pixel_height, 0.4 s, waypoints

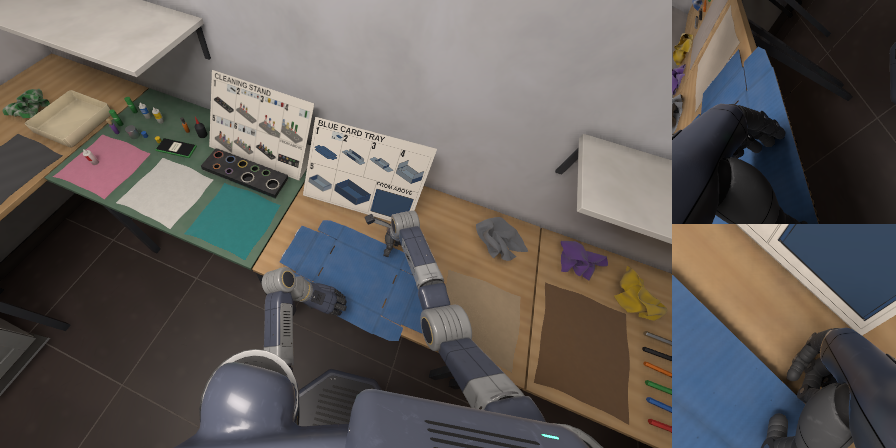R 228 993 480, -11 93 -36, 26 38 89, 21, tips 17 22 106, 17 72 107, 6 44 74, -10 40 66, -22 39 60. L 12 989 278, 10 97 24, -94 1 34, 91, tips 15 6 124, 21 -100 125, 4 -99 125, -12 -100 122, -27 -97 106. Base. Camera 1004, 4 86 50, 100 -5 0

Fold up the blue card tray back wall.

R385249010500500500499t500500500i499500500m500500500r500500500l500500500 L323304011500500501499t500499500i501501500m500500500r500500500l499497499
